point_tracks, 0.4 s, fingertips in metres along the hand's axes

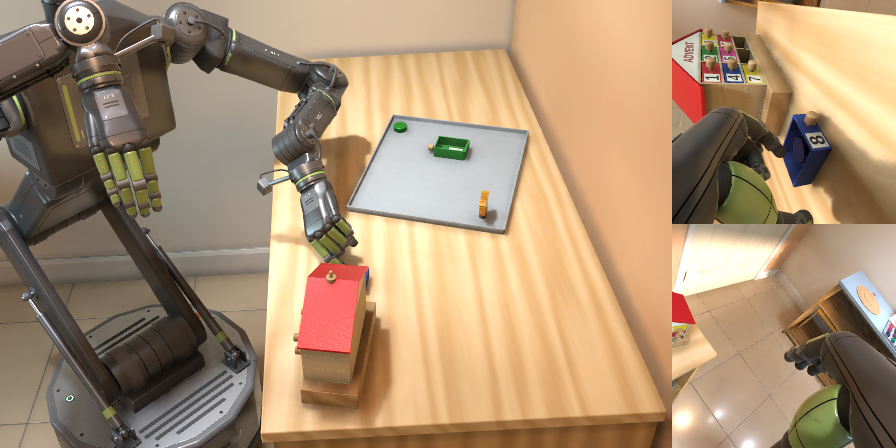R -272 -57 1146, 4 79 61, 43 54 -73, 96, tips 15 -12 123, 21 106 124, 4 106 125, -13 107 122, -28 104 102. L 22 54 1500, 67 66 35, 20 -61 77, 37, tips 15 -11 124, 15 -83 125, 6 -44 74, -10 -41 66, -22 -40 59. Base. Camera 1000, -4 -79 -61
0: (122.8, 106.3, 1.073)
1: (129.6, 161.5, 1.188)
2: (150.7, 203.6, 1.104)
3 thumb: (0.015, -0.012, 0.123)
4 index: (0.021, 0.106, 0.124)
5 middle: (0.004, 0.106, 0.125)
6 ring: (-0.013, 0.107, 0.122)
7 little: (-0.028, 0.104, 0.102)
10: (302.2, 208.6, 1.458)
11: (349.8, 242.6, 1.522)
12: (344.0, 262.3, 1.478)
13 thumb: (0.015, -0.011, 0.124)
14 index: (0.015, -0.083, 0.125)
15 middle: (0.006, -0.044, 0.074)
16 ring: (-0.010, -0.041, 0.066)
17 little: (-0.022, -0.040, 0.059)
base: (0.000, 0.000, 0.000)

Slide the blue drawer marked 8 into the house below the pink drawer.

0: (122.8, 106.2, 1.073)
1: (129.6, 161.4, 1.189)
2: (150.7, 203.4, 1.105)
10: (302.6, 213.3, 1.465)
11: (349.6, 247.3, 1.529)
12: (344.1, 266.8, 1.485)
14 index: (0.015, -0.082, 0.125)
15 middle: (0.006, -0.043, 0.073)
